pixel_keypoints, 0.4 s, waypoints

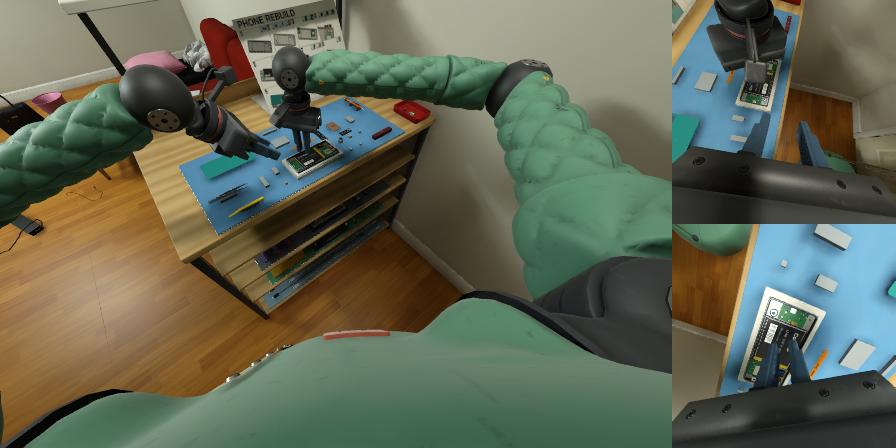R -98 -231 679, 0 55 84, -96 -24 16, 14. L -153 -171 511, 52 6 85, 62 66 -43, 38. Base. Camera 507, 0 -55 -83

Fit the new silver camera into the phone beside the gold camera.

R473318528482375532472377516 L382353500439397501426377500 B500500500
